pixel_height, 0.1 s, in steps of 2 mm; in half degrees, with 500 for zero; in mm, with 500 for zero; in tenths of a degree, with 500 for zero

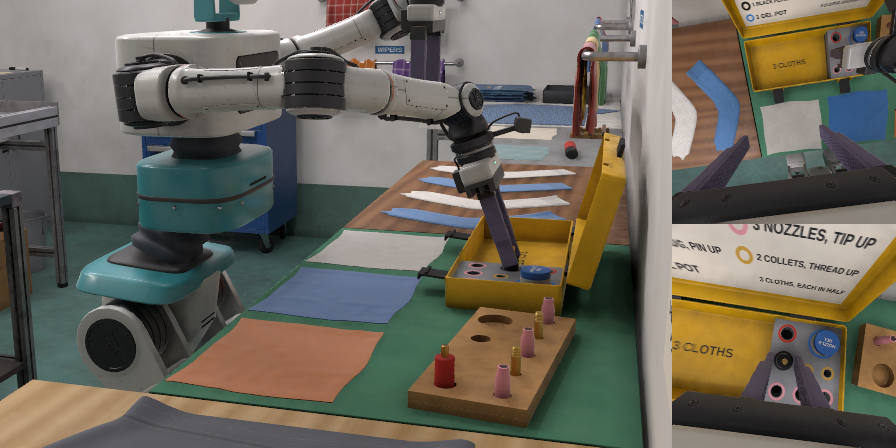R 280 403 1457, 33 94 -9, -27 0 -96, 38. L 164 173 1723, 0 100 0, -28 0 -96, 128. Base. Camera 1265, 0 23 97, 100 1 0

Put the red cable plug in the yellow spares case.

R509252432 B500500500
